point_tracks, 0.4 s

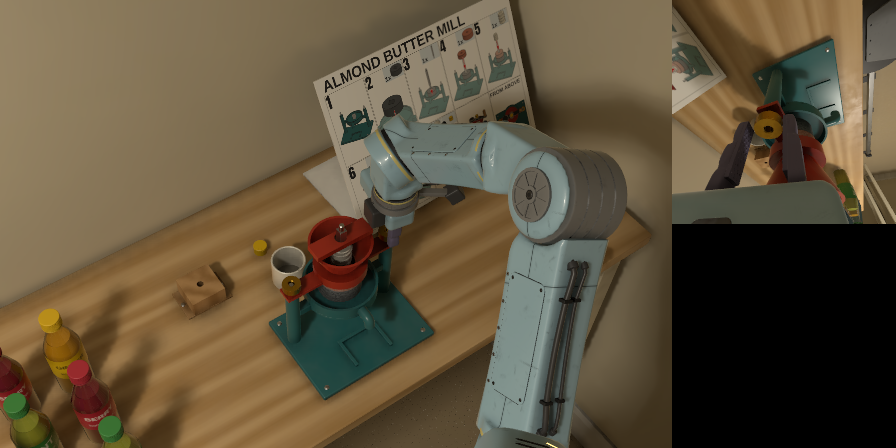R 86 20 1374, 0 61 79, 41 72 -56, 35. Base. Camera 2062, 1 -62 -79
0: (395.0, 185.2, 1.279)
1: (382.9, 222.8, 1.390)
2: (398.7, 248.9, 1.359)
base: (0.000, 0.000, 0.000)

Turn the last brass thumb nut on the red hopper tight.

0: (400.5, 180.3, 1.287)
1: (378.3, 226.5, 1.386)
2: (412.7, 235.4, 1.376)
